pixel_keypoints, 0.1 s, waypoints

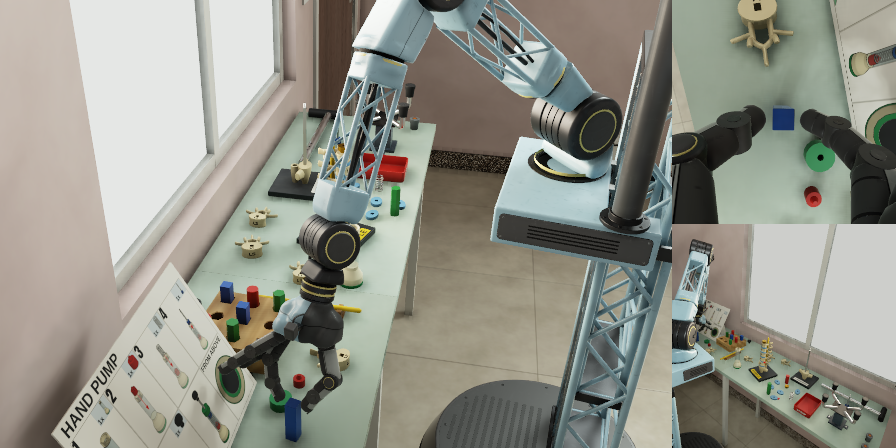R -73 294 1297, -22 96 16, -90 -27 34, 32, tips 0 -29 176, 30 125 157, 0 26 178, -30 122 160. Camera 1815, 2 -86 -51

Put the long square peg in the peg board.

R472666508466767509448757505t500509500i500500500m500492500r500504497
